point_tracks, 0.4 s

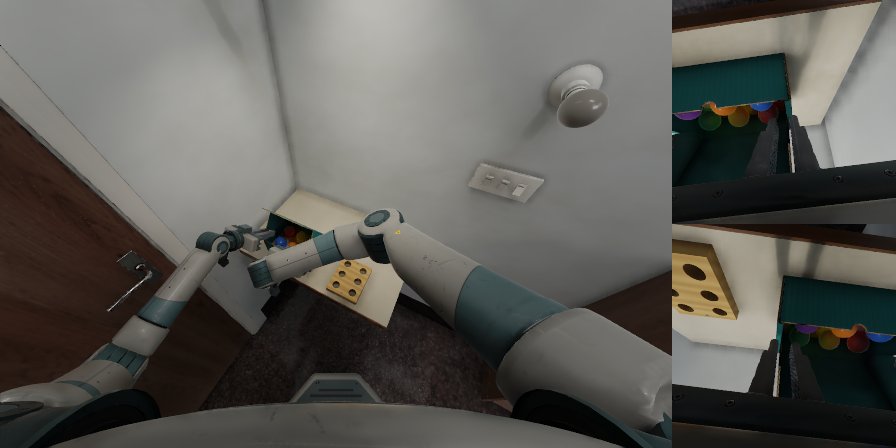R -101 102 845, 36 -12 92, -87 -39 30, 18. L -270 33 904, 37 -11 92, -88 -35 31, 18. Base. Head 0 50. Camera 826, 0 -64 -77
0: (290.8, 258.2, 0.735)
1: (312.4, 252.1, 0.840)
2: (304.0, 247.8, 0.851)
10: (246.4, 236.1, 0.794)
11: (264.5, 229.5, 0.910)
12: (271.9, 232.9, 0.899)
base: (0.000, 0.000, 0.000)
head: (0.000, 0.874)

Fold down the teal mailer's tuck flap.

0: (289.3, 260.0, 0.721)
1: (311.3, 253.7, 0.826)
2: (302.8, 249.4, 0.838)
10: (245.8, 236.1, 0.791)
11: (263.9, 229.6, 0.908)
12: (271.4, 233.0, 0.896)
